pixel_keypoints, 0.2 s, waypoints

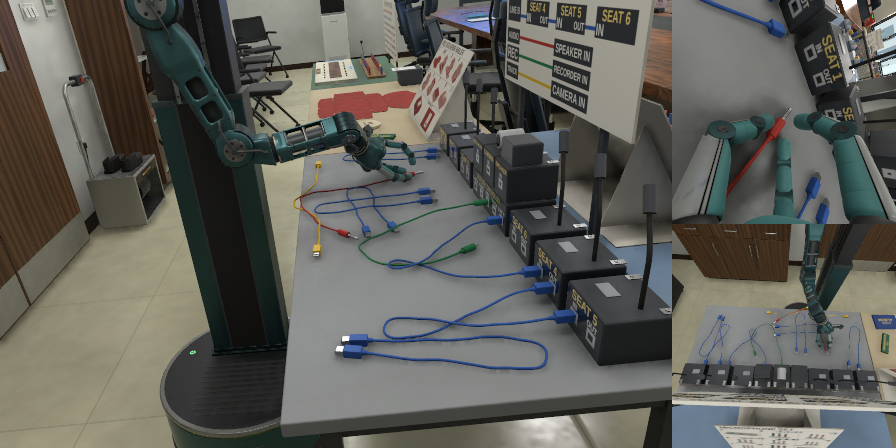R 191 -149 1404, 87 32 38, 43 -9 -90, 29, tips 0 -22 153, 19 11 152, -20 12 153. Base. Camera 508, -10 -90 -43

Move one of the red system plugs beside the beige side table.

R533395502565422500574417505t500501500i499500500m501500500 B500500500
